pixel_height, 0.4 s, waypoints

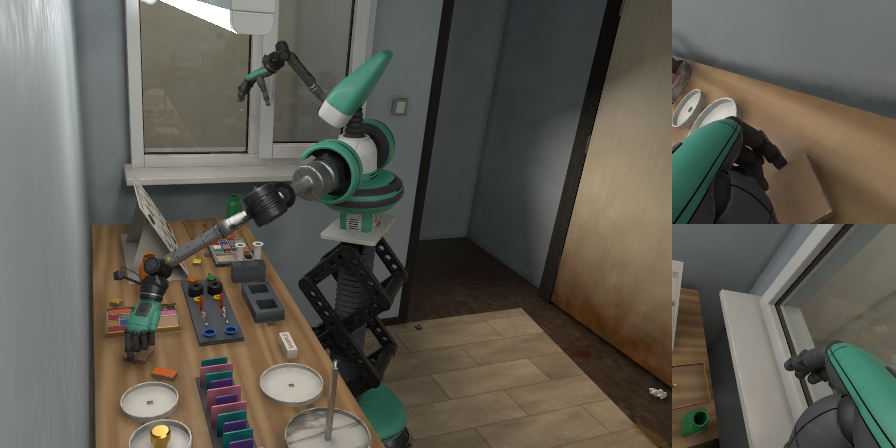R -279 411 2284, 0 100 0, -94 0 34, 96, tips 15 -12 123, 21 106 124, 4 106 125, -12 107 121, -28 104 102. L -439 915 1324, 0 100 0, 14 0 99, 38, tips 15 -8 125, 15 -78 125, 6 -44 69, -10 -40 62, -21 -39 56. Base. Camera 933, 3 36 93, 100 -9 0

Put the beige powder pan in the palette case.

R253100522t500500500r500500500l500500500 L140332063501506499485t500488499i501512498m500500495r500499496l500499497 B500500500
